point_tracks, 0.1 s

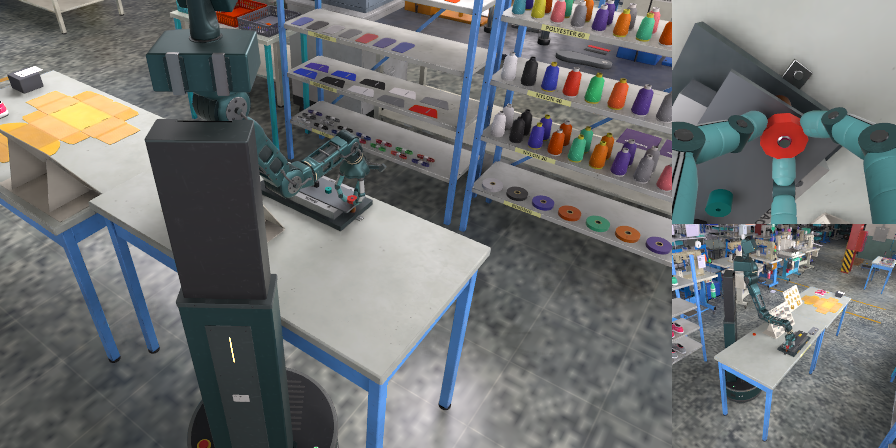R 55 -89 1930, -5 84 54, -50 45 -74, 29, tips 0 -23 152, 20 11 152, -20 11 152. Base. Camera 1204, -1 -78 -62
0: (353.7, 165.3, 1.865)
1: (354.7, 194.0, 1.948)
2: (347.7, 199.9, 1.911)
3: (0.000, -0.023, 0.152)
4: (0.020, 0.011, 0.152)
5: (-0.020, 0.011, 0.152)
base: (0.000, 0.000, 0.000)

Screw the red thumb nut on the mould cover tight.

0: (353.3, 164.9, 1.865)
1: (354.1, 193.6, 1.948)
2: (347.9, 199.8, 1.910)
3: (0.000, -0.024, 0.152)
5: (-0.021, 0.011, 0.152)
